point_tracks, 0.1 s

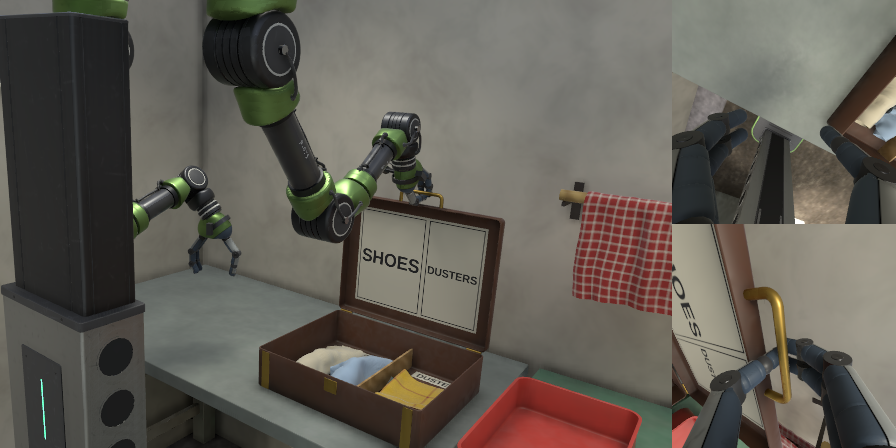R 234 -80 1552, 47 38 80, 35 -91 23, 0, tips 0 -7 144, 12 3 144, -12 2 145. L -323 119 1555, -5 97 23, 98 10 -17, 80, tips 0 49 145, 12 -48 146, -12 -48 146. Base. Camera 1532, 5 -97 -23
0: (406.2, 172.6, 1.456)
1: (421.7, 196.2, 1.549)
2: (424.0, 189.5, 1.554)
3: (0.000, -0.007, 0.144)
4: (0.012, 0.003, 0.144)
5: (-0.012, 0.002, 0.145)
10: (214.1, 223.9, 1.528)
11: (231.6, 269.6, 1.547)
12: (196.1, 265.6, 1.564)
13: (0.000, 0.049, 0.145)
14: (0.012, -0.048, 0.146)
15: (-0.012, -0.048, 0.146)
base: (0.000, 0.000, 0.000)

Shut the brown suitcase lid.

0: (400.0, 173.7, 1.430)
1: (416.6, 196.2, 1.525)
2: (418.9, 189.3, 1.529)
3: (0.000, 0.003, 0.140)
4: (0.012, -0.002, 0.142)
5: (-0.012, -0.002, 0.142)
10: (214.0, 223.9, 1.527)
11: (231.5, 269.6, 1.547)
12: (196.0, 265.6, 1.564)
13: (0.000, 0.050, 0.145)
